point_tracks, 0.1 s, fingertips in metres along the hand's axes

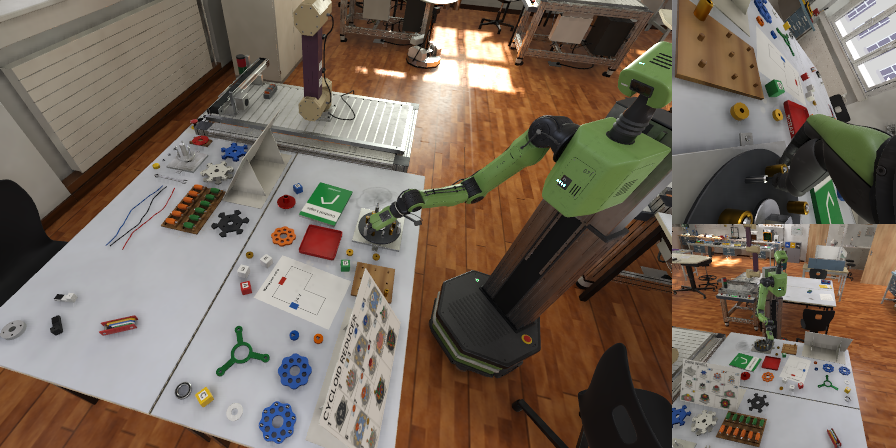R 156 26 1357, -21 34 91, -89 32 -33, 7, tips 15 31 124, 16 61 125, 6 45 62, -10 44 55. Base. Camera 1789, 3 -67 -74
0: (382.8, 219.1, 1.247)
1: (375.6, 228.3, 1.362)
2: (370.0, 230.5, 1.353)
3 thumb: (0.015, 0.031, 0.124)
4 index: (0.016, 0.061, 0.125)
5 middle: (0.006, 0.045, 0.062)
6 ring: (-0.010, 0.044, 0.055)
base: (0.000, 0.000, 0.000)

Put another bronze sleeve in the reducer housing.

0: (383.0, 218.6, 1.244)
1: (375.8, 227.9, 1.358)
2: (370.1, 230.0, 1.349)
4 index: (0.016, 0.060, 0.125)
